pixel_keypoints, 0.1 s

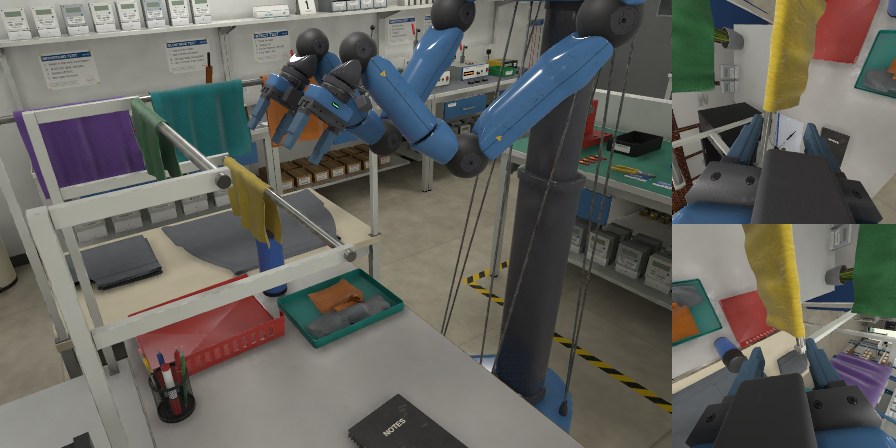R -164 -214 1126, -50 87 7, -70 -35 -62, 60. L -67 -148 980, -50 86 7, 70 35 62, 60. Base. Camera 834, -5 -89 -45

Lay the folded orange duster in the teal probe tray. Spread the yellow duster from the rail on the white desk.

R447292491437374494409351494 L487311490474403493444378493 B500500500
